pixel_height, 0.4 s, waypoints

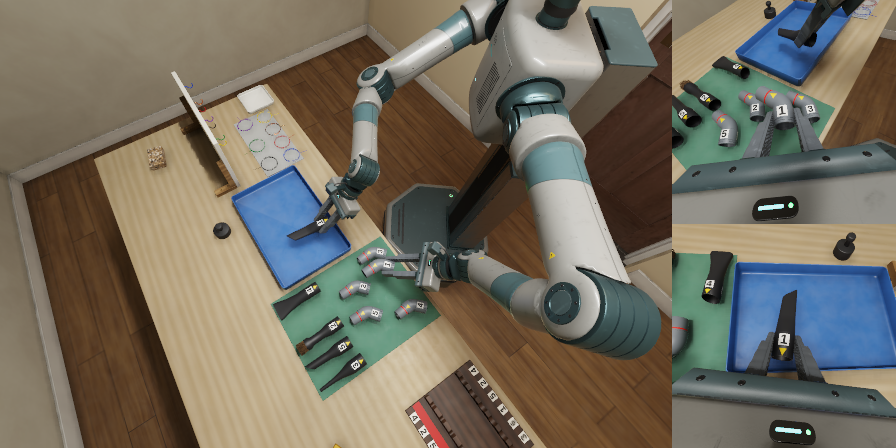R -60 926 436, -50 83 -24, -41 2 91, 36. L 151 911 285, -69 69 22, 29 0 96, 36. Camera 995, -1 90 43, 100 1 0

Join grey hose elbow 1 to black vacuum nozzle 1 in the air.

R298213102493475503490 L341231101501491501490
